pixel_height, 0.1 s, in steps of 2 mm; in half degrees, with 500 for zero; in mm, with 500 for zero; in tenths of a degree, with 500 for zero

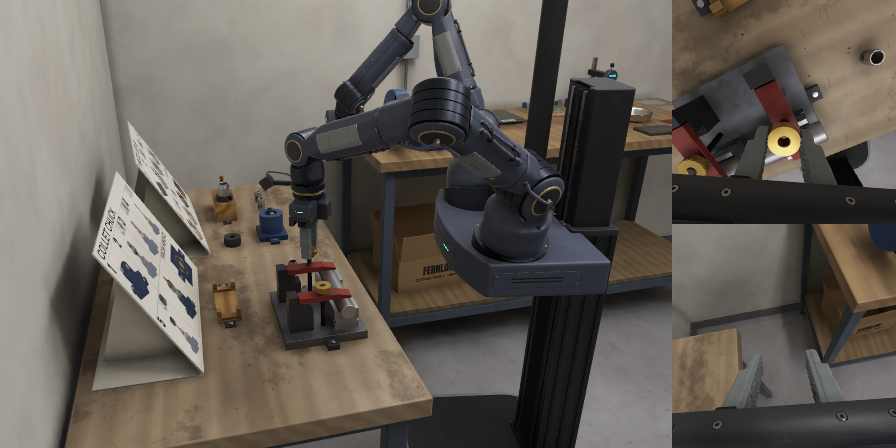R 15 495 1803, -10 69 72, 99 0 14, 42. L -57 558 1144, 0 100 0, 27 0 96, 30. Base. Camera 1542, 0 40 92, 100 0 0

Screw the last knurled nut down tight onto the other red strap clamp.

R340135524 L308252487500500500470 B500500500
